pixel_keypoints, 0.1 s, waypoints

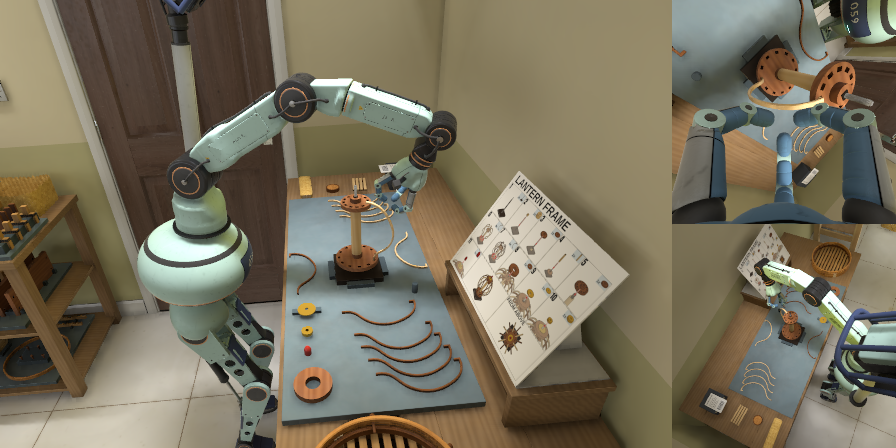R 146 -56 1203, -40 65 64, -38 -76 53, 24, tips 0 -20 133, 18 10 133, -17 10 133. Base. Camera 851, -5 -85 -52

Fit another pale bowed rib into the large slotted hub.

R577403534560464523561449537t500500500i500500500m500500499 B500500500
